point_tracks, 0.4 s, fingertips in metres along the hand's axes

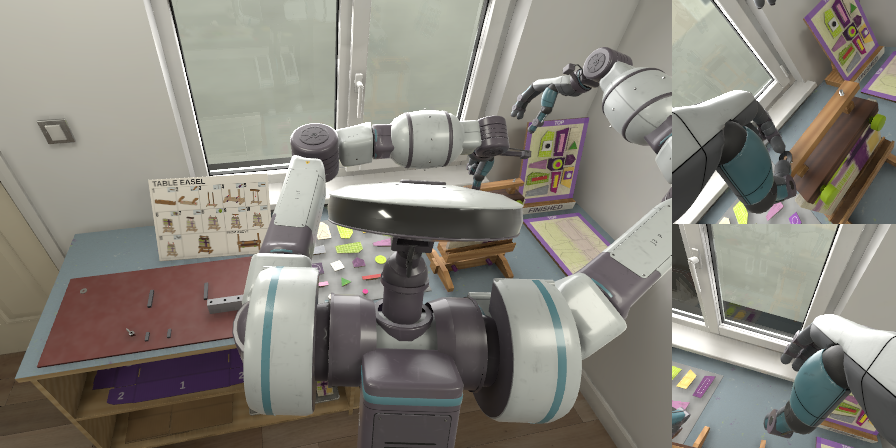R 588 -325 1247, -35 73 59, -13 -66 74, 76, tips 21 10 153, 30 106 155, 6 106 154. L 426 -128 1242, -3 74 67, -20 65 -73, 4, tips 24 -40 133, 27 -74 135, 9 -54 86. Base. Camera 1112, 2 -75 -67
0: (550.2, 82.2, 1.176)
1: (532.1, 125.8, 1.212)
2: (517.2, 111.3, 1.283)
3 thumb: (0.021, 0.010, 0.153)
4 index: (0.030, 0.106, 0.155)
5 middle: (0.006, 0.106, 0.154)
10: (483.8, 148.1, 1.162)
11: (473.2, 184.0, 1.234)
12: (472.7, 179.5, 1.251)
13 thumb: (0.024, -0.040, 0.133)
14 index: (0.027, -0.074, 0.135)
15 middle: (0.009, -0.054, 0.086)
base: (0.000, 0.000, 0.000)

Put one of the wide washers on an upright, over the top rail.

0: (550.5, 82.7, 1.177)
1: (532.3, 126.2, 1.212)
2: (517.4, 111.7, 1.283)
4 index: (0.030, 0.107, 0.155)
10: (483.9, 148.3, 1.162)
11: (473.3, 183.9, 1.235)
12: (472.9, 180.0, 1.250)
13 thumb: (0.024, -0.042, 0.132)
14 index: (0.027, -0.072, 0.134)
